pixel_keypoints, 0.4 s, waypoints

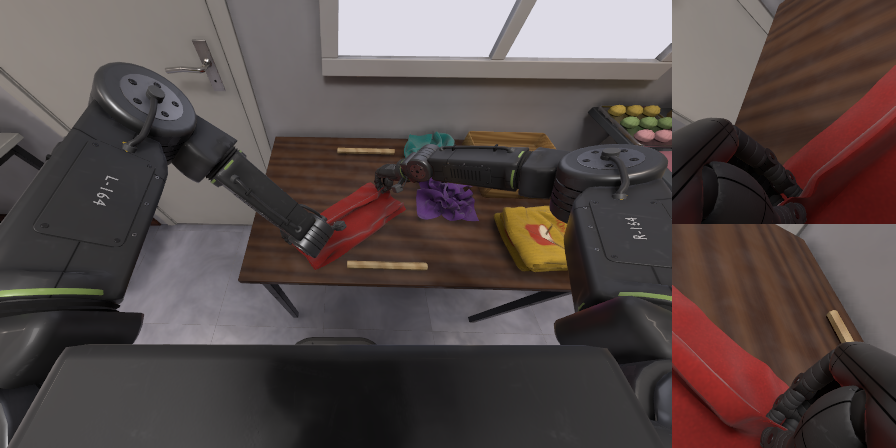R 149 -112 731, 1 53 85, -62 -66 42, 0, tips 14 34 103, 17 46 105, 4 44 104, -10 41 103, -23 43 92. L -96 41 636, -1 53 85, 58 70 -42, 0, tips 13 -35 103, 18 -46 105, 3 -46 105, -11 -41 103, -23 -42 92. Base. Head 0 58. Camera 1360, 0 -53 -85

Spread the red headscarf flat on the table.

R549410528545453525540448525t500509497i500493497m499499499l500500500 L459488534466526529463518528t501489496i499508497m501503499r500500500 B500500500 E500500
